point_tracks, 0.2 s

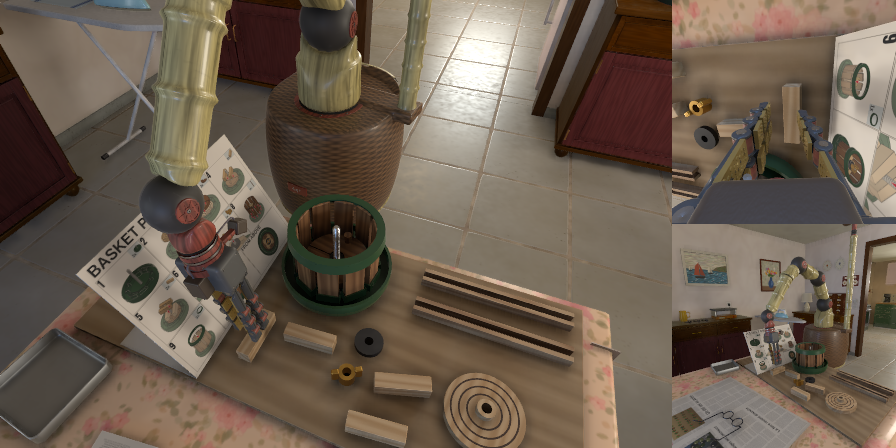R -161 177 725, 22 74 64, -90 -10 43, 34. Base. Camera 1519, 0 -70 -71
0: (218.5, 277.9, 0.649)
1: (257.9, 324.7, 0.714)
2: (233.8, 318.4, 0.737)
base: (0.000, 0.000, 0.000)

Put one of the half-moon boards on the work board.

0: (230.0, 250.1, 0.626)
1: (265.2, 299.5, 0.697)
2: (244.5, 294.8, 0.714)
